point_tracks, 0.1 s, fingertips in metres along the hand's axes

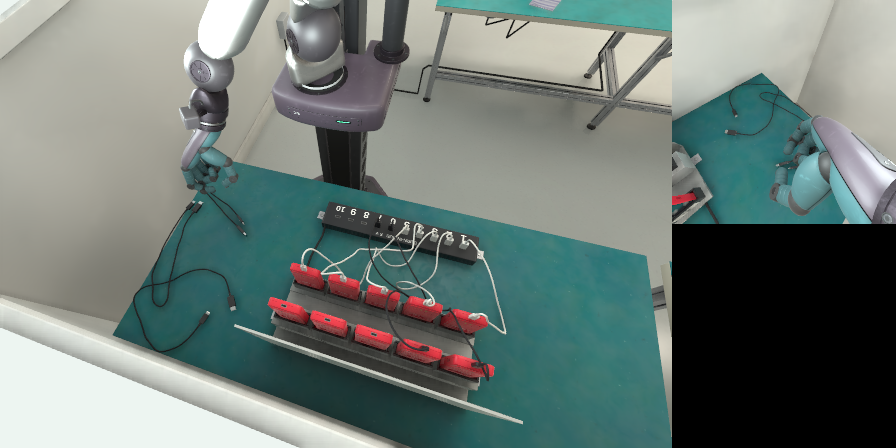R -239 -71 645, 36 70 61, -93 28 22, 10, tips 17 29 106, 18 65 108, 6 44 75, -10 40 66, -21 39 59. Base. Camera 754, -6 -45 -89
0: (183.5, 139.3, 0.571)
1: (227.4, 186.9, 0.642)
2: (215.3, 191.2, 0.648)
3 thumb: (0.017, 0.029, 0.106)
4 index: (0.018, 0.065, 0.108)
5 middle: (0.006, 0.044, 0.075)
6 ring: (-0.010, 0.040, 0.066)
7 little: (-0.021, 0.039, 0.059)
base: (0.000, 0.000, 0.000)

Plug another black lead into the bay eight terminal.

0: (172.2, 151.2, 0.559)
1: (224.5, 189.4, 0.640)
2: (213.1, 196.2, 0.646)
6 ring: (-0.010, 0.041, 0.066)
